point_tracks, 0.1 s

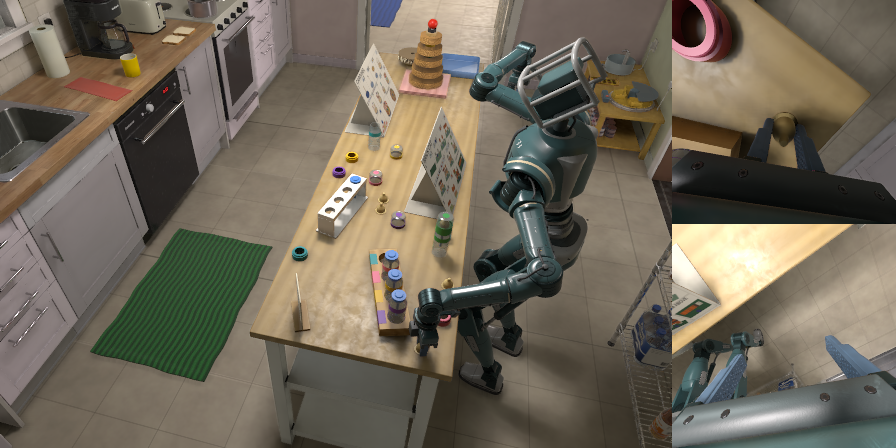R 742 -523 2128, 0 74 67, 56 -56 61, 110. L 254 364 1506, 0 74 67, 9 67 -74, 29. Base. Camera 1297, 0 -74 -67
0: (519.2, 70.9, 2.047)
1: (506.8, 104.4, 2.088)
2: (517.6, 91.7, 2.167)
10: (425.6, 321.4, 1.425)
11: (422.7, 353.2, 1.488)
12: (419.1, 339.0, 1.524)
base: (0.000, 0.000, 0.000)

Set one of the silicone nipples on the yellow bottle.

0: (519.2, 70.9, 2.047)
1: (506.7, 104.4, 2.088)
2: (517.6, 91.7, 2.167)
10: (425.7, 321.5, 1.425)
11: (422.6, 352.5, 1.490)
12: (419.4, 339.8, 1.522)
